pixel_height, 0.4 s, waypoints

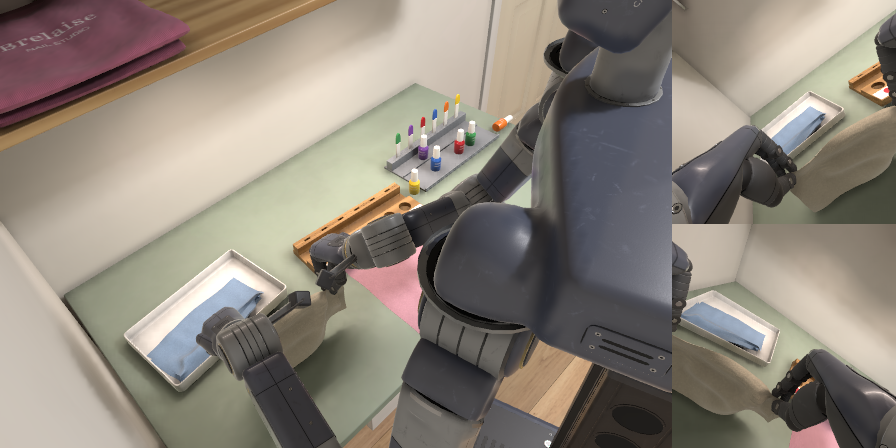R -79 753 605, -12 99 3, -66 -10 74, 0, tips 15 32 124, 23 46 124, 6 46 124, -10 43 56, -22 42 51. L -224 755 475, -1 99 12, 66 10 -74, 0, tips 17 -35 123, 24 -46 124, 5 -41 122, -10 -43 56, -22 -42 51. Base. Camera 895, -6 70 71, 100 8 0

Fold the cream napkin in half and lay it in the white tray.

R318272161503498503500t504536484i494486493m498486491r500500500l500500500 L233337160503498503500t502470486i494515492m498509493r500500500l501502502 B500501500
